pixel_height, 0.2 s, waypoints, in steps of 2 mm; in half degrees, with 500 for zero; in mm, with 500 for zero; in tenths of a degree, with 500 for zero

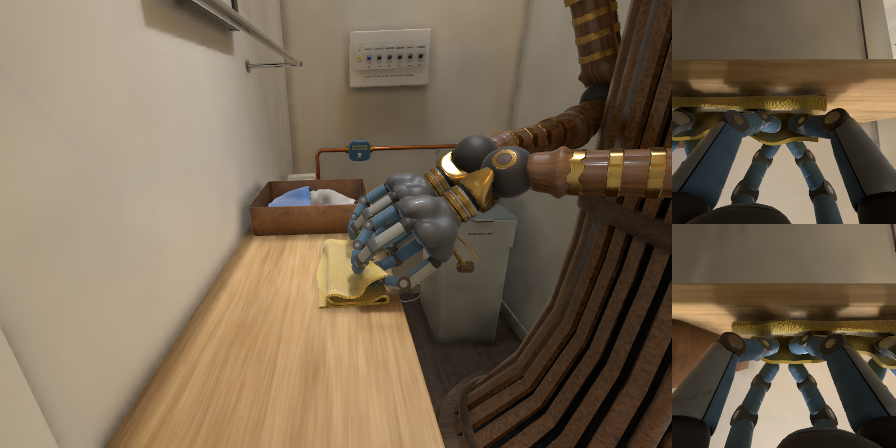R 43 293 678, -81 59 1, -42 -57 -70, 26, tips 0 -23 179, 23 0 179, 0 23 179, -23 0 179. L 41 294 533, -81 59 1, 41 57 -71, 20, tips 0 21 178, 19 0 177, 0 -19 177, -18 0 177. Base. Camera 1202, -1 36 93, 100 3 0

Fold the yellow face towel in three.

R360234455500500500507t500497500i503500500m500504500r497500500 L363266455500500500514t500505501i507500502m500493502r492501502 B500500500
